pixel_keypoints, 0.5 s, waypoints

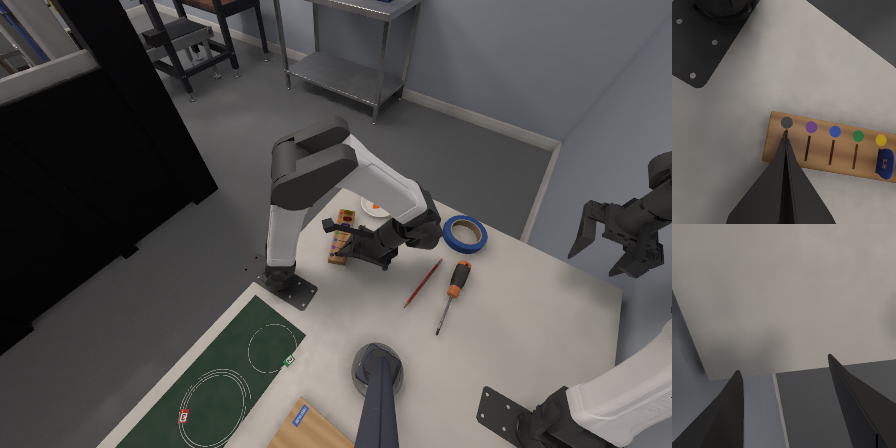R 541 83 562, 0 55 83, -85 -43 29, 75. L 13 73 676, -44 44 78, 19 -80 56, 0. Camera 635, 0 -57 -82

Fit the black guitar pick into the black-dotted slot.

L529512501505532508502552493
